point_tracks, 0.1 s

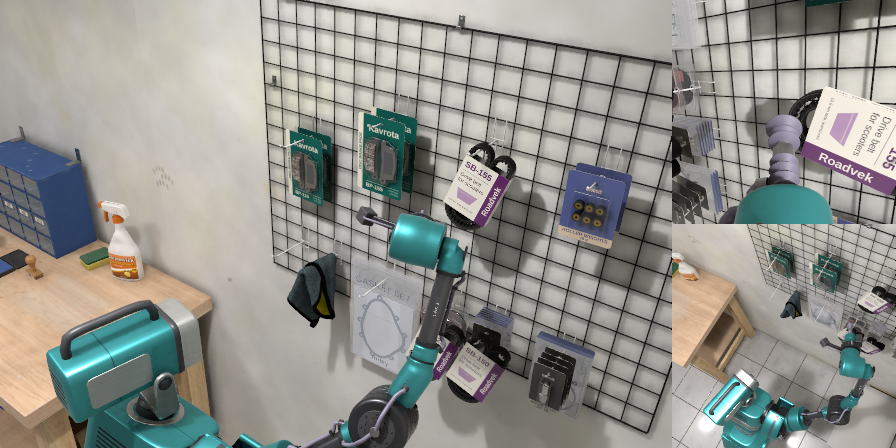R 158 3 1105, 24 -11 97, 5 -99 -13, 40. Camera 2042, 0 -87 -49
0: (417.0, 233.7, 0.989)
1: (423.2, 241.7, 1.109)
2: (425.6, 208.1, 1.101)

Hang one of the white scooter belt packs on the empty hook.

0: (418.4, 230.7, 0.978)
1: (429.5, 232.7, 1.097)
2: (434.7, 199.4, 1.082)
